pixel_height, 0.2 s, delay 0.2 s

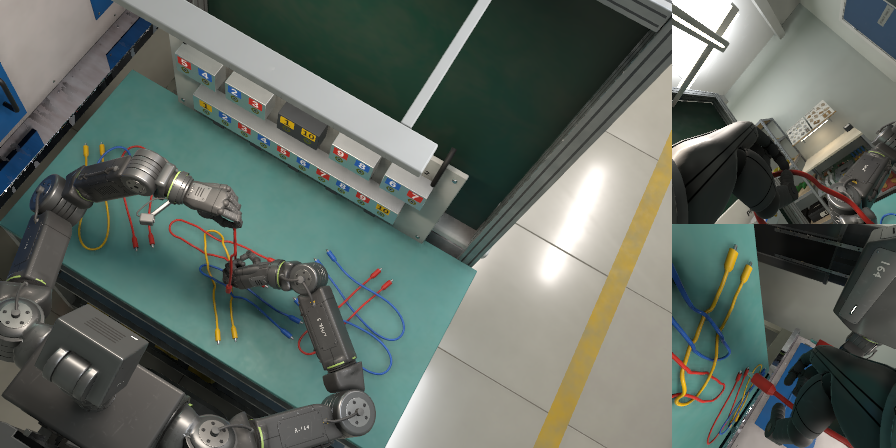R -34 1549 521, -52 43 74, -78 12 -62, 14, tips 14 21 90, 14 58 91, 5 37 63, -9 34 55, -18 33 50. L -25 1295 504, 68 68 -28, -65 73 21, 0, tips 15 -31 91, 16 -44 93, 5 -38 53, -9 -36 47, -18 -35 43. Base. Camera 1710, 12 92 37, 99 -13 0

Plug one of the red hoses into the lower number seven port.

R232258160500500500500t500500500i500500500m500499500r500500500l500500500 L237225414t502484490i504516487m500500500r500500500l500500500 B500500500
